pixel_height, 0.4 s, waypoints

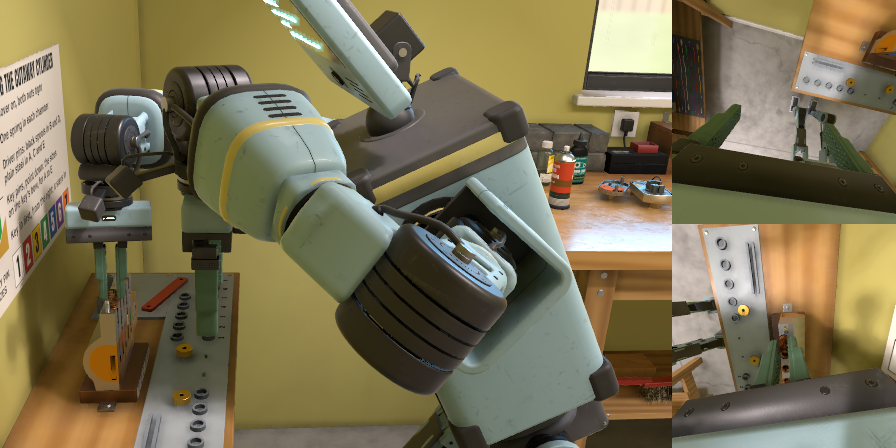R -294 445 932, 1 99 -12, -96 -2 -27, 12. L -118 341 705, -1 100 0, -11 0 99, 110. Base. Camera 608, 2 34 94, 100 -4 0

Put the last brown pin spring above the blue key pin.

R110291160515500501488 L209296267501500499500 B500499500
